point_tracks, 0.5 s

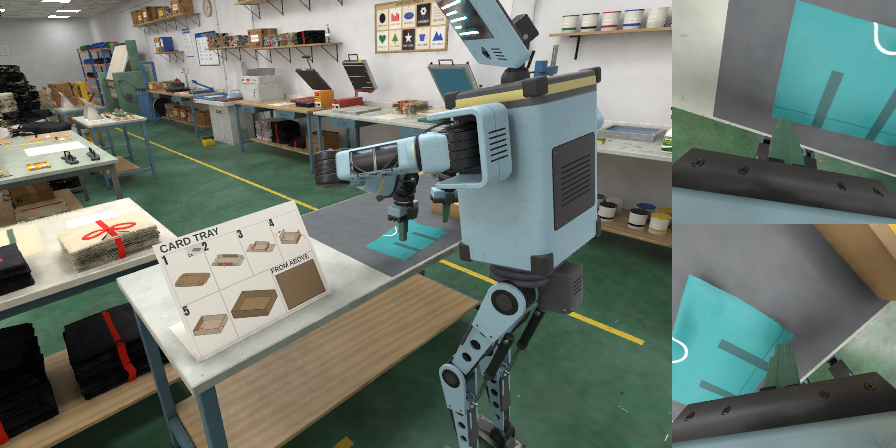R 414 -20 1548, 1 92 40, 100 -3 3, 0. L 227 44 1379, 5 92 38, 68 -31 67, 0. Base. Camera 1474, -5 -92 -40
0: (446.6, 187.9, 1.500)
1: (440.9, 217.9, 1.548)
2: (446.1, 217.7, 1.549)
10: (402.7, 202.7, 1.333)
11: (403.7, 235.1, 1.385)
12: (400.3, 237.1, 1.372)
base: (0.000, 0.000, 0.000)

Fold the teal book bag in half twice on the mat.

0: (438.2, 189.1, 1.533)
1: (430.3, 220.2, 1.567)
2: (441.9, 217.0, 1.593)
10: (402.7, 202.7, 1.333)
11: (403.7, 235.1, 1.385)
12: (400.4, 237.1, 1.372)
